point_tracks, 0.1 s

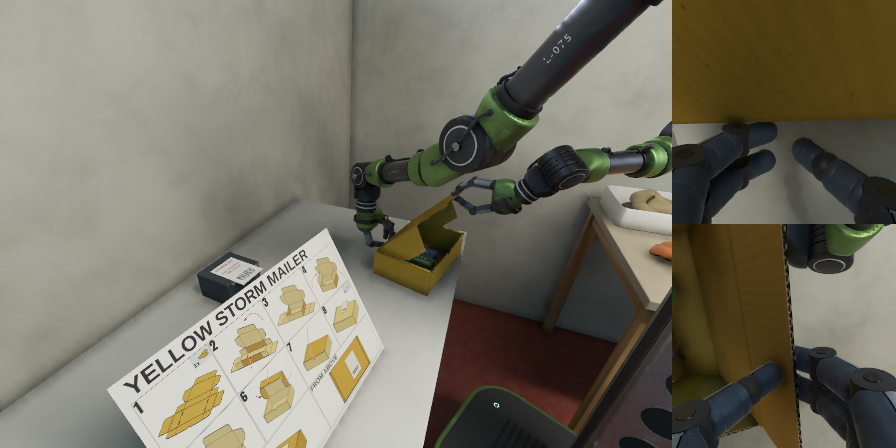R 330 -78 850, -78 -10 62, -17 -92 -36, 0, tips 0 -9 144, 12 7 146, -12 7 147. L 153 51 1001, 49 60 63, -66 73 -18, 10, tips 0 14 146, 12 -13 147, -12 -13 146. Base. Camera 582, 0 -88 -48
0: (507.4, 195.9, 0.775)
1: (457.7, 197.5, 0.853)
2: (457.5, 190.4, 0.846)
3: (0.000, -0.009, 0.144)
4: (0.012, 0.007, 0.146)
5: (-0.012, 0.007, 0.147)
10: (367.1, 215.7, 0.926)
11: (380.5, 242.6, 0.999)
12: (386.4, 235.6, 1.004)
13: (0.000, 0.014, 0.146)
14: (0.012, -0.013, 0.147)
15: (-0.012, -0.013, 0.146)
base: (0.000, 0.000, 0.000)

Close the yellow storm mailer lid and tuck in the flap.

0: (507.6, 195.8, 0.775)
1: (457.8, 197.3, 0.853)
2: (457.6, 190.2, 0.845)
3: (0.000, 0.012, 0.132)
4: (0.012, -0.011, 0.137)
5: (-0.012, -0.012, 0.137)
10: (367.2, 215.7, 0.926)
11: (380.5, 242.6, 0.998)
12: (386.5, 235.6, 1.004)
14: (0.012, -0.013, 0.146)
